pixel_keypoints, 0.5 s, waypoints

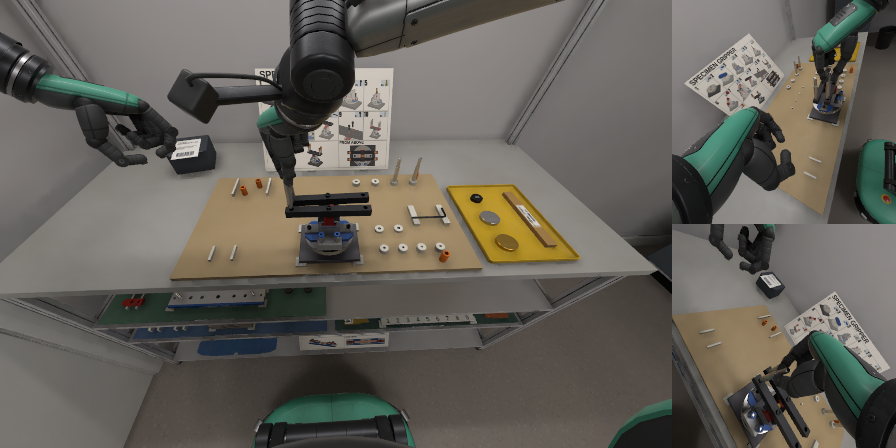R -84 -82 374, -2 62 78, -54 -66 52, 0, tips 16 37 124, 17 56 125, 7 45 63, -10 43 56, -22 41 51. L -294 -100 366, 24 80 55, -68 54 -50, 4, tips 18 -33 106, 18 -61 108, 6 -43 74, -10 -40 66, -22 -39 60. Base. Head -3 40. Camera 456, 1 -67 -74

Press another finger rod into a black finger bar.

R434310493452429495447419495t500511496i502489496m500500501r500500500l500500500 L260281499310413496330402503t500500500i500499500m500500500r500500500l500500500
